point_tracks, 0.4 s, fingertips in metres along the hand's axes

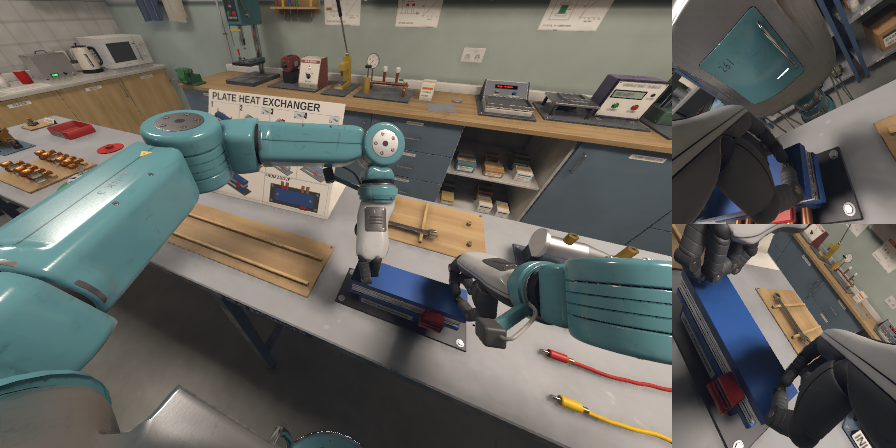R 209 131 384, 0 72 69, -1 -69 72, 2, tips 18 34 106, 18 58 108, 7 45 63. L 54 89 429, 0 73 69, 2 -68 73, 2, tips 19 -34 106, 18 -58 108, 7 -45 63. Base. Head 22 44. Camera 438, 0 -72 -69
0: (491.2, 256.1, 0.301)
1: (460.2, 305.8, 0.376)
2: (454.9, 293.7, 0.392)
3 thumb: (0.018, 0.034, 0.106)
4 index: (0.018, 0.058, 0.108)
5 middle: (0.007, 0.045, 0.063)
10: (369.8, 223.9, 0.347)
11: (362.9, 264.7, 0.437)
12: (363.8, 274.5, 0.421)
13 thumb: (0.019, -0.034, 0.106)
14 index: (0.018, -0.058, 0.108)
15 middle: (0.007, -0.045, 0.063)
base: (0.000, 0.000, 0.000)
head: (0.385, 0.768)

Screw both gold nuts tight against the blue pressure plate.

0: (492.2, 257.7, 0.301)
1: (457.3, 305.5, 0.378)
2: (459.8, 296.3, 0.390)
3 thumb: (0.018, 0.041, 0.103)
4 index: (0.019, 0.050, 0.104)
10: (369.9, 225.1, 0.347)
11: (365.5, 266.5, 0.435)
12: (360.3, 273.7, 0.424)
13 thumb: (0.019, -0.041, 0.103)
14 index: (0.020, -0.051, 0.104)
15 middle: (0.007, -0.045, 0.062)
